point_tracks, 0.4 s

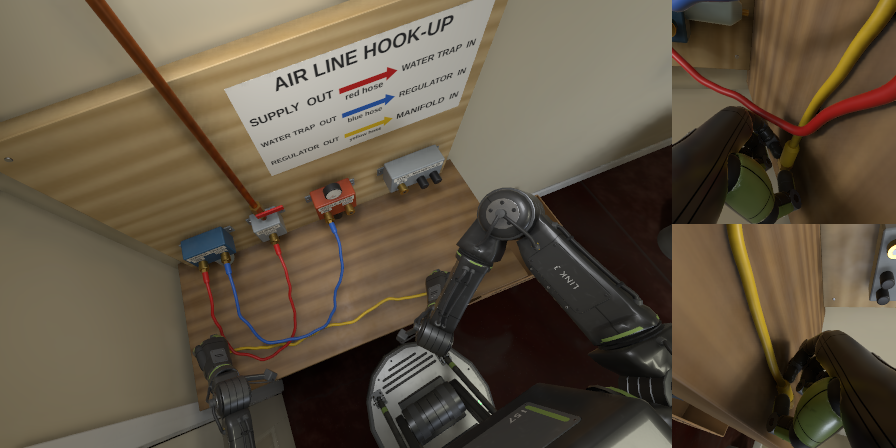R 316 174 823, 73 10 67, -26 -87 41, 4, tips 18 32 105, 19 60 106, 6 43 73, -10 40 64, -22 39 58. L -339 364 814, -55 48 68, 26 87 -41, 5, tips 18 -32 104, 18 -61 105, 6 -43 72, -10 -41 64, -21 -39 59. Base. Camera 854, -11 -40 -91
0: (427.0, 288.5, 0.742)
1: (451.9, 290.8, 0.818)
2: (448.2, 282.2, 0.828)
3: (0.018, 0.032, 0.105)
4: (0.019, 0.060, 0.106)
5: (0.006, 0.043, 0.073)
6: (-0.010, 0.040, 0.064)
7: (-0.022, 0.039, 0.058)
10: (223.1, 348.2, 0.732)
11: (210.5, 361.8, 0.809)
12: (209.7, 352.1, 0.819)
13: (0.018, -0.032, 0.104)
14: (0.018, -0.061, 0.105)
15: (0.006, -0.043, 0.072)
16: (-0.010, -0.041, 0.064)
17: (-0.021, -0.039, 0.059)
base: (0.000, 0.000, 0.000)

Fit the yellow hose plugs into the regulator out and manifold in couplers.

0: (427.0, 288.7, 0.745)
1: (452.4, 292.6, 0.819)
2: (447.3, 280.8, 0.833)
3: (0.017, 0.027, 0.107)
4: (0.017, 0.067, 0.108)
5: (0.006, 0.043, 0.074)
6: (-0.010, 0.040, 0.066)
7: (-0.022, 0.039, 0.060)
10: (228.5, 354.0, 0.729)
11: (215.4, 368.7, 0.804)
12: (214.3, 355.8, 0.818)
13: (0.017, -0.028, 0.106)
14: (0.017, -0.068, 0.108)
15: (0.006, -0.043, 0.074)
16: (-0.010, -0.040, 0.066)
